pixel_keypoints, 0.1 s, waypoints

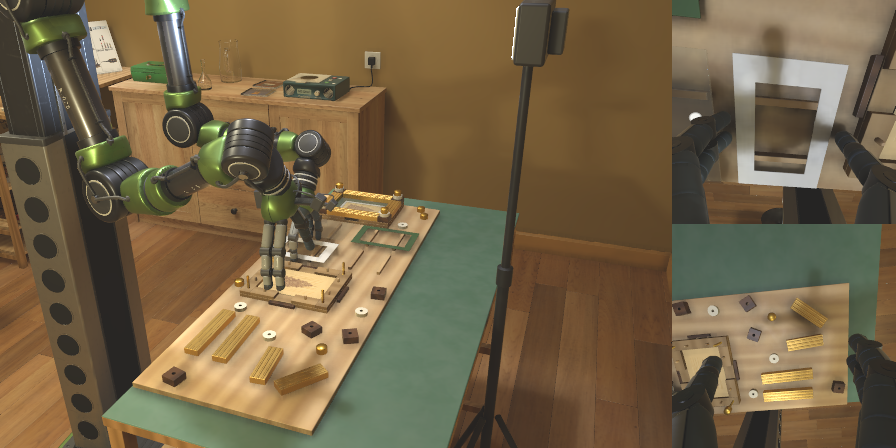R -76 64 1118, 14 92 37, -36 40 -84, 126, tips 0 -75 146, 12 74 147, -12 74 147. L -78 50 1576, 1 90 43, -36 40 -84, 108, tips 0 63 145, 12 -62 147, -12 -62 147. Camera 1572, -1 -90 -43

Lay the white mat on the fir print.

R443458501472527500437583500t500500500i500500500m500500500 L465465501458547505477517498t500494500i500506500m500506500
